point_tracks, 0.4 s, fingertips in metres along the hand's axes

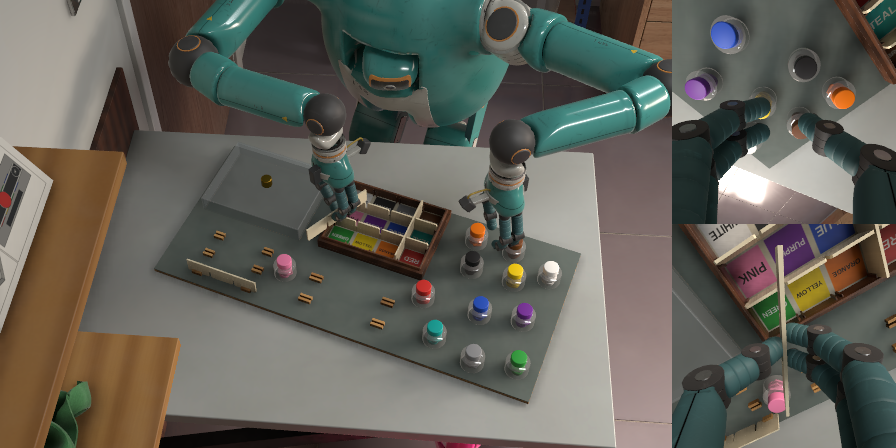R 3 -28 1876, 9 67 74, 64 53 -56, 0, tips 0 -7 144, 12 7 146, -12 6 146. L 285 13 1787, 3 61 79, -37 -73 58, 22, tips 0 20 145, 12 -19 147, -12 -19 147. Base. Camera 1577, -3 -61 -79
0: (330.4, 162.1, 1.787)
1: (333.1, 205.2, 1.882)
2: (340.0, 210.8, 1.871)
3 thumb: (0.000, -0.007, 0.144)
4 index: (0.012, 0.007, 0.146)
5 middle: (-0.012, 0.006, 0.146)
10: (503.4, 187.2, 1.692)
11: (490.9, 222.0, 1.799)
12: (501.7, 239.3, 1.775)
13 thumb: (0.000, 0.020, 0.145)
14 index: (0.012, -0.019, 0.147)
15 middle: (-0.012, -0.019, 0.147)
base: (0.000, 0.000, 0.000)

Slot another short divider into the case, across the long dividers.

0: (359.5, 157.4, 1.793)
1: (361.4, 200.4, 1.888)
2: (370.4, 204.2, 1.879)
3 thumb: (0.000, 0.020, 0.127)
4 index: (0.012, -0.014, 0.134)
5 middle: (-0.012, -0.016, 0.134)
10: (503.6, 187.1, 1.692)
11: (491.0, 221.8, 1.799)
12: (502.0, 239.5, 1.775)
14 index: (0.012, -0.020, 0.147)
15 middle: (-0.012, -0.020, 0.147)
